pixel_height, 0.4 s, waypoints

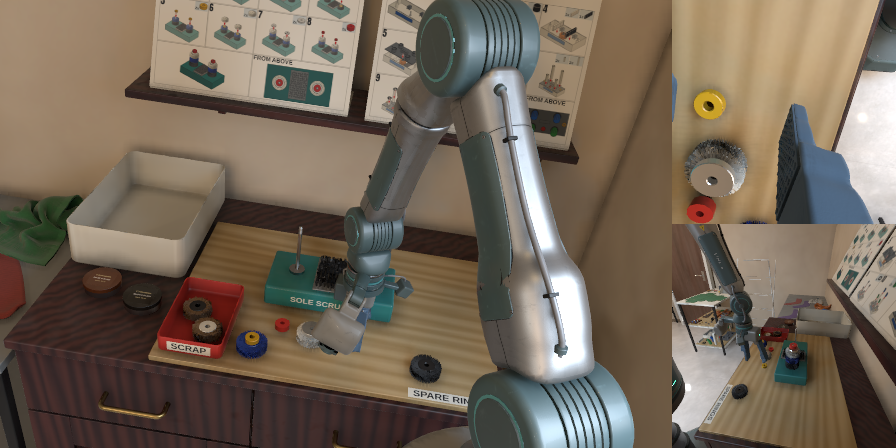R 117 785 841, -1 100 1, -22 1 -97, 68. Camera 855, 6 54 84, 99 -11 0

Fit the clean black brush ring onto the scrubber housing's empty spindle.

R426365059500488499500
